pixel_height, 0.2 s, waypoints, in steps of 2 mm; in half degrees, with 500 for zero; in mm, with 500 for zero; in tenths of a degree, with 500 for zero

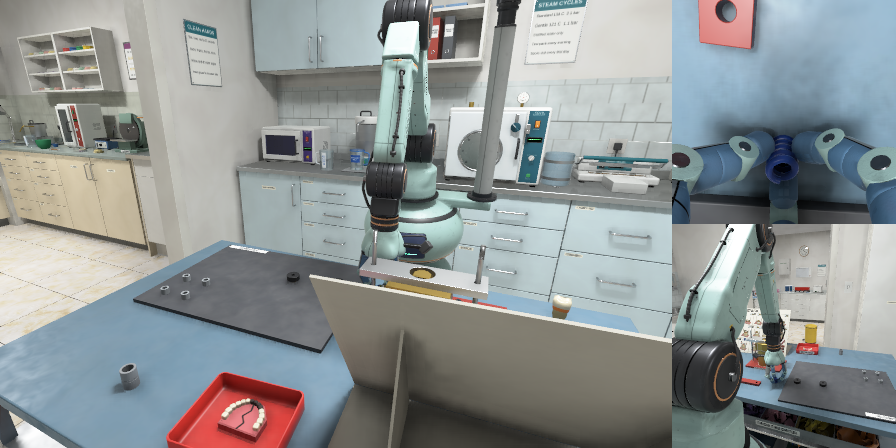R 101 391 680, -1 100 0, -73 -1 -69, 14, tips 0 -15 146, 12 7 146, -14 8 146. Base. Camera 1262, 0 32 95, 100 0 0

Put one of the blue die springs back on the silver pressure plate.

R380284442500500500486t500506497i492495496m507496496 B500500500
